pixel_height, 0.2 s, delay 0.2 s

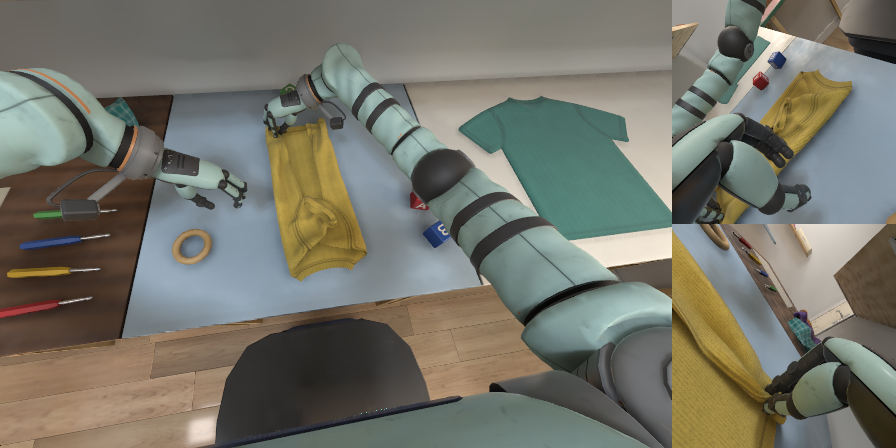R -127 413 428, -36 93 9, -91 -32 -26, 0, tips 12 29 106, 20 41 105, 3 41 107. L -179 346 190, -1 100 1, -98 0 -19, 30, tips 13 -18 104, 17 -61 105, 4 -61 105. Base. Head -9 49. Camera 438, 4 91 41, 100 -5 0

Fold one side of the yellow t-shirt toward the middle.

R274130027500500499501t501518494i497492497m501494497 L222202092500500500499t500500500i501499500m500500500 B500500500
